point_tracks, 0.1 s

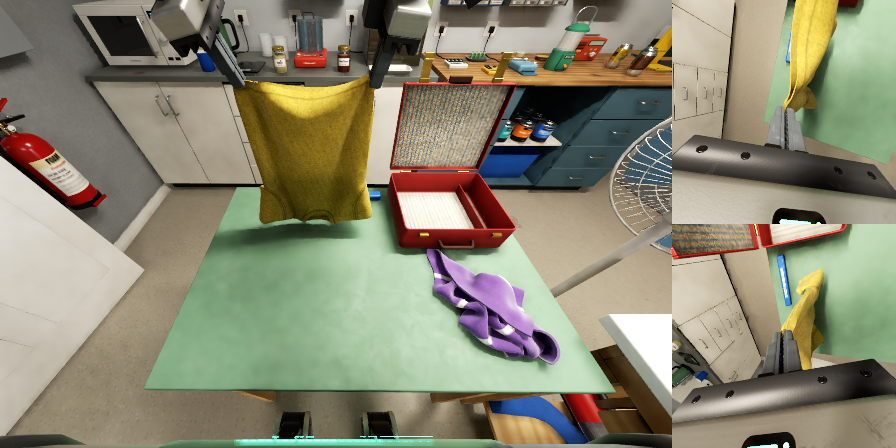R 70 -254 389, -14 36 92, 7 93 -35, 2. L -173 -254 389, 22 36 91, 0 93 -37, 2. Base. Head 0 49. Camera 526, 0 -66 -75
0: (405.1, -16.2, 0.278)
1: (374.3, 72.2, 0.393)
2: (376.1, 81.3, 0.385)
10: (175.6, -14.6, 0.280)
11: (234.4, 81.1, 0.385)
12: (236.4, 72.4, 0.393)
base: (0.000, 0.000, 0.000)
head: (-0.001, 0.849)

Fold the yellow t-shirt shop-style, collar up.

0: (403.7, -15.7, 0.286)
1: (374.3, 70.4, 0.401)
2: (375.9, 78.4, 0.394)
10: (180.4, -13.6, 0.286)
11: (236.9, 78.7, 0.393)
12: (238.6, 69.8, 0.401)
